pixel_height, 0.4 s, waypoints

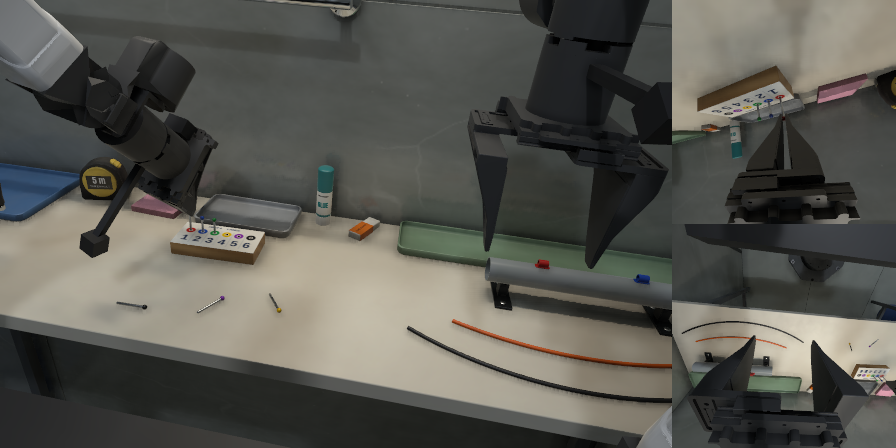R 170 182 313, -2 100 -1, -98 -2 17, 75. L -188 326 600, 23 67 70, -90 -12 41, 4. Camera 382, 3 49 87, 100 -7 0

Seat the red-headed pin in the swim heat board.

R540243200500499499500 L187210053499500501499
